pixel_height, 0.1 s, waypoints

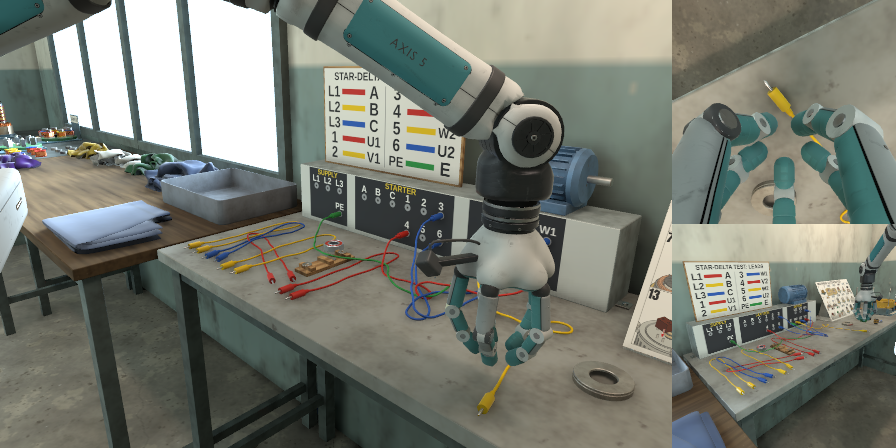R 188 321 517, 0 100 0, 58 1 81, 29, tips 0 -22 147, 22 -7 147, 13 19 147, -13 18 147, -21 -7 147. Camera 403, 0 31 95, 100 1 0

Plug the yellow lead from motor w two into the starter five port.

R492356068501501500500t500499500i500500500m500500500r500500500l500500500
